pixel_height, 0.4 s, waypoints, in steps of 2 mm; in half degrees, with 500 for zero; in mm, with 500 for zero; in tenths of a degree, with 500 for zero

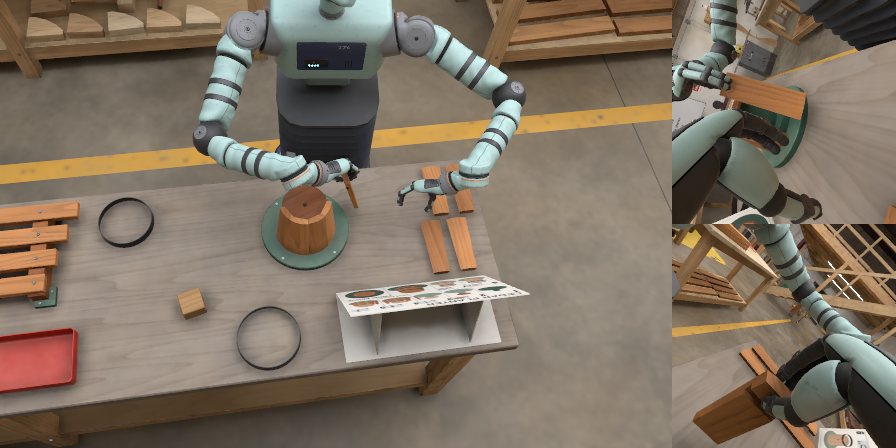R 86 1370 829, 30 94 14, 87 -33 36, 10, tips 13 27 104, 17 50 105, 3 50 105. L 280 1445 792, -21 95 -25, 96 14 -24, 61, tips 13 -2 105, 18 -76 105, 3 -76 105. Base. Camera 2381, 4 89 45, 100 -4 0

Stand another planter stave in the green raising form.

R338189501491509517490t502515495i500489496m500495498 L428220461521474489501t500500500i500500500m500501500 B500500500
